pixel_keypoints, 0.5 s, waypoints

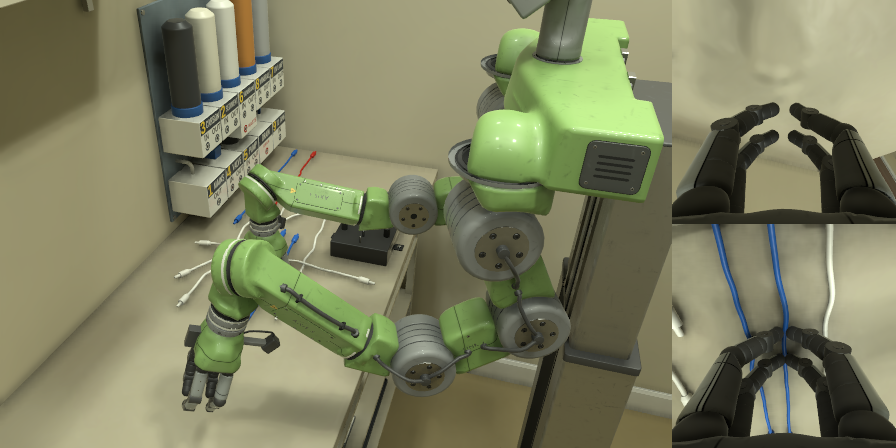R -154 138 1377, -2 84 53, 94 19 -28, 2, tips 18 -8 148, 18 10 148, -18 8 148, -18 -6 148. L -213 269 958, -35 83 44, 21 53 -82, 10, tips 18 13 147, 18 -13 146, -18 -13 147, -18 13 147. Base. Camera 1691, 1 -84 -54

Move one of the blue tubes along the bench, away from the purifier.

R427509490428575490433577491t500527484i500464478m500465477r500534477 L384669500364768498364742502t500500500i500499501m500500500r500500500 B500501500
